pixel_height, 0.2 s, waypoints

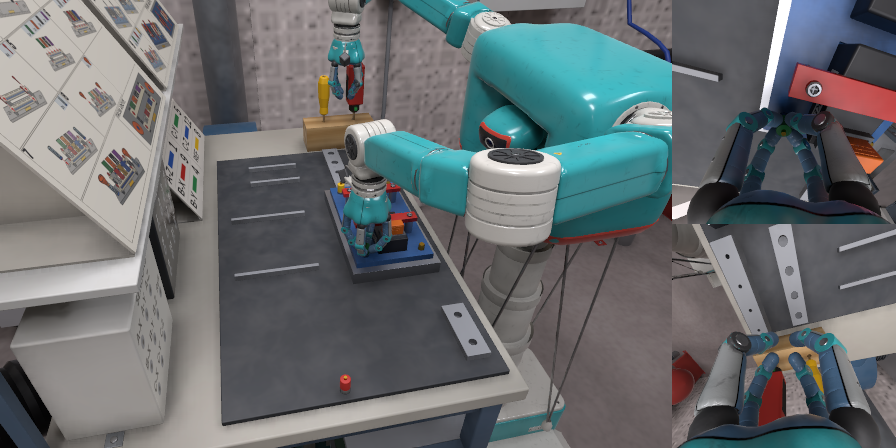R 26 437 1118, 0 100 0, -67 0 75, 20, tips 0 -17 123, 17 0 123, 0 16 123, -17 0 123. L 58 570 698, 0 100 0, 32 0 95, 9, tips 0 11 122, 11 0 122, 0 -12 122, -11 0 121. Base. Camera 636, 0 60 80, 100 -1 0

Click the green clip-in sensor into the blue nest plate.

R344092199500501501501t500501499i500500500m500500500r500500500 L364252052500500500491t500474480i466500469m500535468r534500470 B501500500
